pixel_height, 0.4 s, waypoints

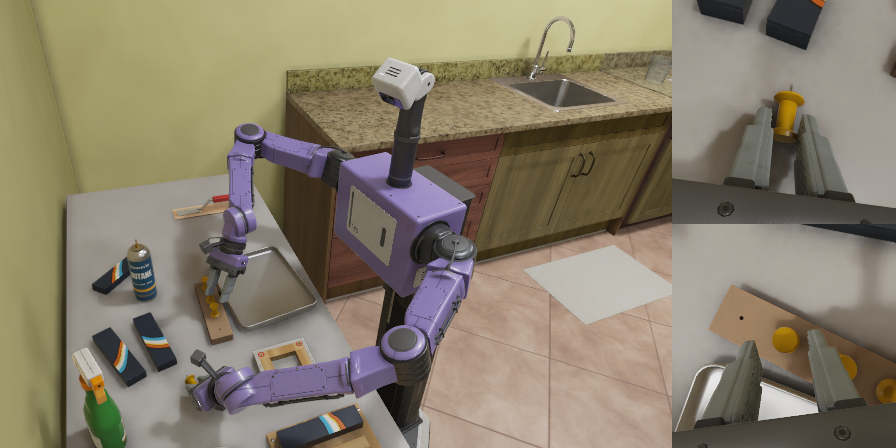R -246 902 963, -24 87 -43, -87 0 50, 39. L -246 962 715, -58 64 50, 66 0 75, 22. Base. Camera 987, 4 56 83, 100 -8 0

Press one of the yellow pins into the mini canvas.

R217293086 L201365095504490488478 B500500500
